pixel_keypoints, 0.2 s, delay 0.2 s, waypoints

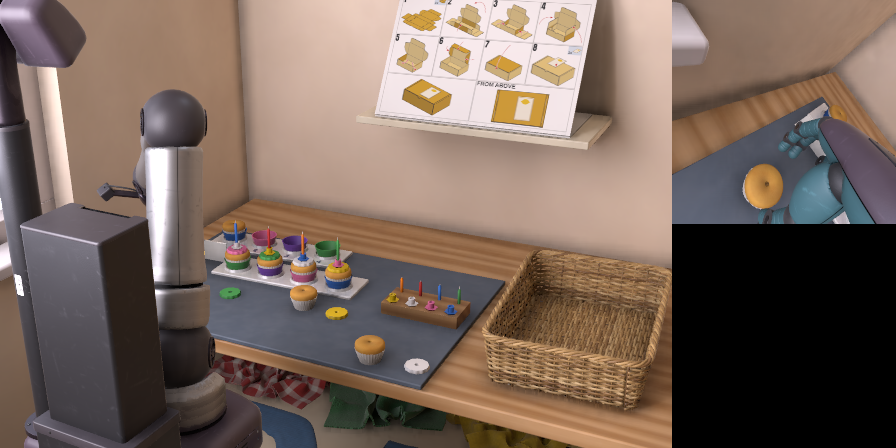R -351 62 1893, 2 93 37, 1 -37 93, 66, tips 15 7 124, 24 87 125, 6 88 125, -10 40 66, -21 39 59. Camera 830, -2 -93 -37

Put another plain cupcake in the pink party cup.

R326474503328567505335544501t500499499i500500500m500500500r500500500l500500498
